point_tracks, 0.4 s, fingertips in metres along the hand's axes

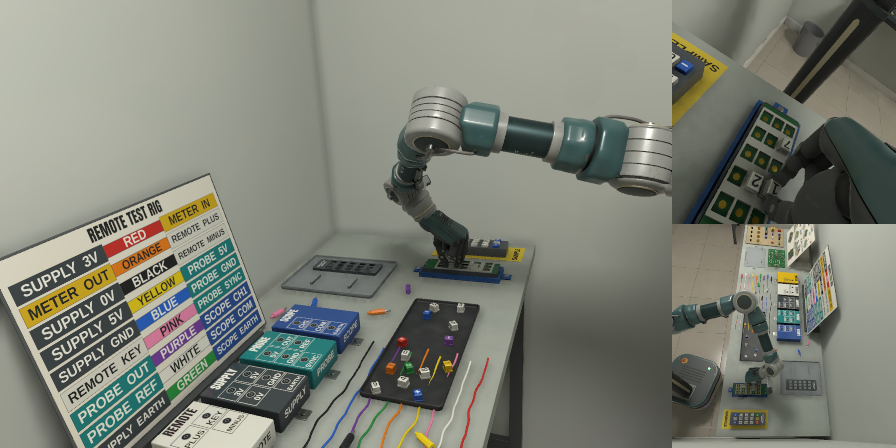R 275 91 1286, 11 90 42, 90 10 -43, 4, tips 16 33 124, 16 57 125, 7 45 63, -10 43 56, -22 42 51. Base. Camera 561, -10 -94 -32
0: (450.3, 215.6, 1.235)
1: (446.1, 260.9, 1.291)
2: (456.0, 262.1, 1.280)
3 thumb: (0.016, 0.033, 0.124)
4 index: (0.016, 0.057, 0.125)
5 middle: (0.007, 0.045, 0.063)
6 ring: (-0.010, 0.043, 0.056)
7 little: (-0.022, 0.042, 0.051)
base: (0.000, 0.000, 0.000)

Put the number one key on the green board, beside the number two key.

0: (450.3, 216.3, 1.235)
1: (445.3, 261.4, 1.291)
2: (456.7, 262.9, 1.280)
3 thumb: (0.016, 0.030, 0.125)
4 index: (0.016, 0.060, 0.125)
5 middle: (0.006, 0.045, 0.063)
6 ring: (-0.011, 0.042, 0.056)
7 little: (-0.022, 0.042, 0.052)
